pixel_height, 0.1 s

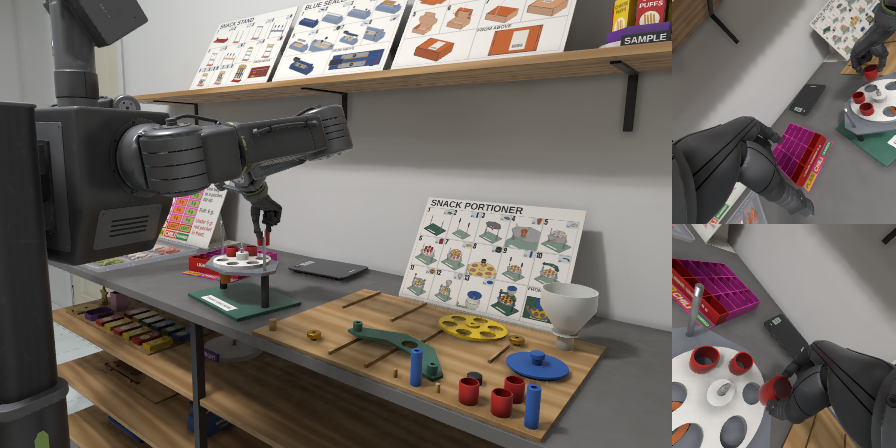R -186 237 1261, 1 100 -1, 42 1 91, 16, tips 12 19 104, 12 57 105, 6 38 52, -8 36 47, -18 35 43. L -473 90 1390, 0 100 0, -81 0 -59, 54, tips 13 6 104, 12 -85 105, 5 -36 62, -8 -34 55, -18 -32 50. Base. Camera 420, 0 16 99, 100 -1 0

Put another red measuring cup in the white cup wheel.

R260242157501500500485t502511498i502488497m500500500r500500500l500500500 L166172331500500500501t500500500i500500500m500500499r500500500l500500500 B500500500
